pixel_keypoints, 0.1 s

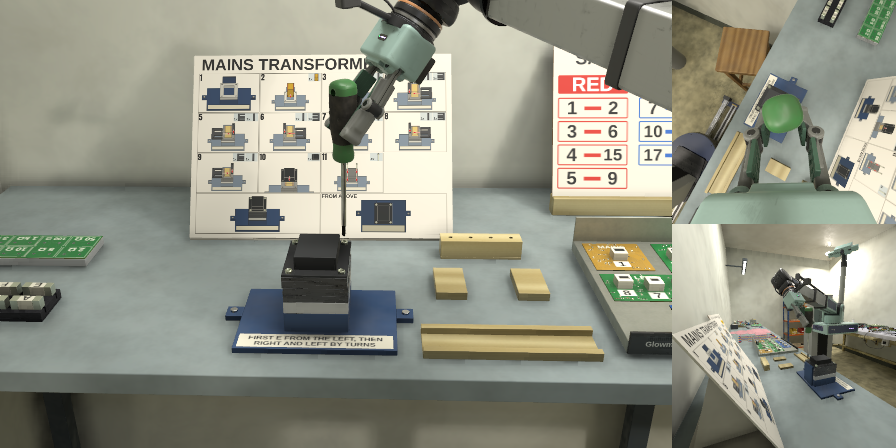R 13 -120 890, -56 83 8, -43 -37 82, 32. Base. Camera 505, -2 -91 -41

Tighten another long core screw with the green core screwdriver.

R565230502518362504501347499 B500500500
